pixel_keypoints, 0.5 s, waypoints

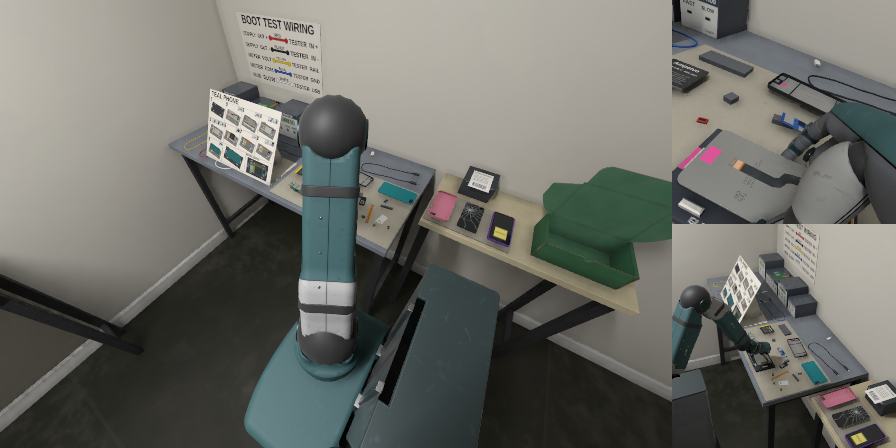R -15 -90 925, -35 41 84, 54 -65 54, 45, tips 15 5 124, 15 84 125, 6 44 65. Base. Head -59 50. Camera 1540, 0 -64 -77

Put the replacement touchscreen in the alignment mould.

R507441510492472512499461504t500507500i500494500m500500500 B500500500 E500500
